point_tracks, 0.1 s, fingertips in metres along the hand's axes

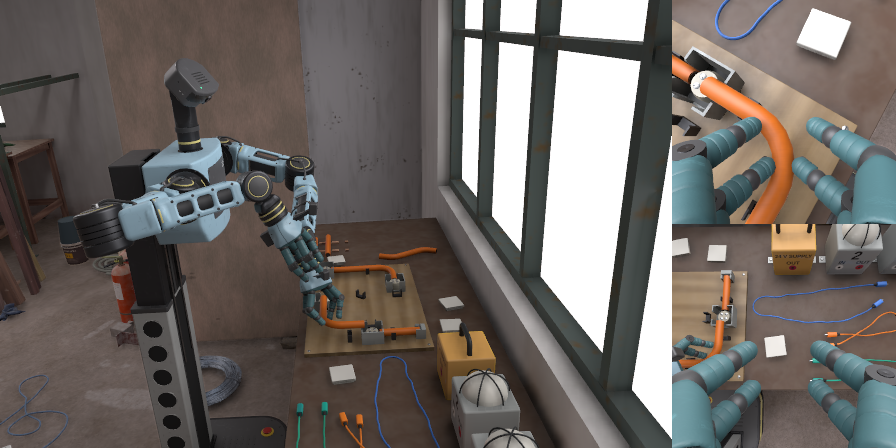R -55 94 1216, 54 79 31, 1 36 -93, 42, tips 19 -29 131, 19 29 131, -19 29 131, -19 -28 131. L -23 253 1476, 33 94 -6, -85 27 -45, 35, tips 19 25 131, 19 -26 131, -19 -15 129, -19 14 129. Base. Camera 832, -6 -93 -35
0: (279.9, 223.0, 1.179)
1: (310.9, 259.5, 1.244)
2: (310.0, 271.4, 1.187)
3 thumb: (0.019, -0.029, 0.131)
4 index: (0.019, 0.029, 0.131)
5 middle: (-0.019, 0.029, 0.131)
6 ring: (-0.019, -0.028, 0.131)
10: (311.8, 274.5, 1.484)
11: (317.6, 320.1, 1.464)
12: (335.0, 313.1, 1.488)
13 thumb: (0.019, 0.025, 0.131)
14 index: (0.019, -0.026, 0.131)
15 middle: (-0.019, -0.015, 0.129)
16 ring: (-0.019, 0.014, 0.129)
base: (0.000, 0.000, 0.000)

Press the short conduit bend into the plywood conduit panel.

0: (279.9, 222.9, 1.179)
1: (311.0, 259.5, 1.245)
2: (310.0, 271.4, 1.187)
5 middle: (-0.019, 0.028, 0.130)
6 ring: (-0.019, -0.029, 0.131)
10: (312.0, 280.4, 1.490)
11: (318.0, 325.9, 1.470)
12: (335.3, 318.6, 1.495)
13 thumb: (0.019, 0.026, 0.131)
14 index: (0.019, -0.025, 0.131)
15 middle: (-0.019, -0.002, 0.123)
16 ring: (-0.019, 0.002, 0.124)
